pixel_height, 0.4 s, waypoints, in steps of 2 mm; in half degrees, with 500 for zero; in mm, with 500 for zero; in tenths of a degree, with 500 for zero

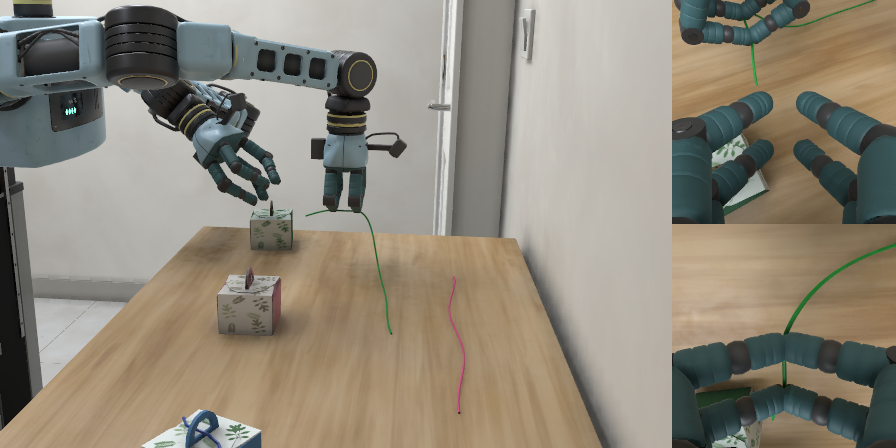R 17 315 1145, 0 100 0, -12 0 -99, 0, tips 19 -4 107, 19 5 107, -19 5 108, -19 -5 108. L -114 274 1167, 70 62 -35, -45 0 -89, 14, tips 19 15 131, 19 -15 131, -19 -15 131, -19 15 131. Base. Camera 1237, 0 27 96, 100 -1 0

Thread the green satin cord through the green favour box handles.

R343215461500500500500t500512489i500481480m500481481r500519481 L260185482500500500500t500500500i500500500m500500500r500500500 B463563500
